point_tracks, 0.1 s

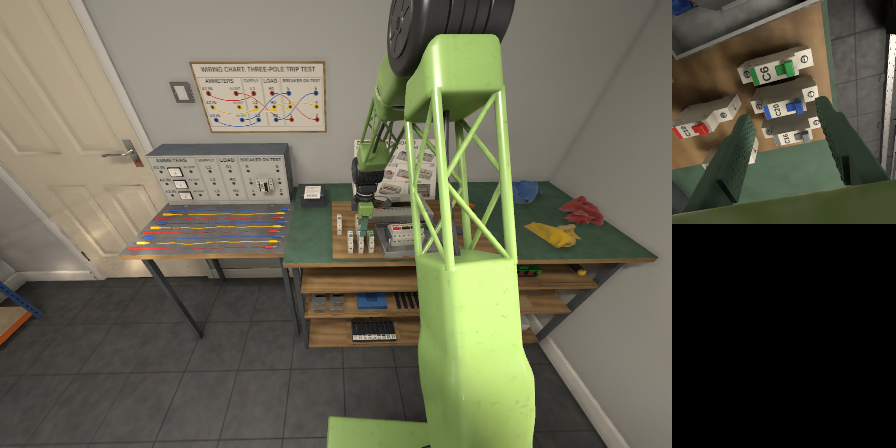R 100 20 929, 0 78 62, 2 62 -78, 59. Base. Head 3 38. Camera 694, 0 -78 -62
0: (363.7, 201.8, 0.854)
1: (360.2, 221.8, 0.960)
2: (362.4, 235.1, 0.898)
base: (0.000, 0.000, 0.000)
head: (0.056, 0.671)

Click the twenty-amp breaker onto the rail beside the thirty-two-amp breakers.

0: (363.6, 202.9, 0.857)
1: (360.2, 222.7, 0.962)
2: (362.3, 236.0, 0.901)
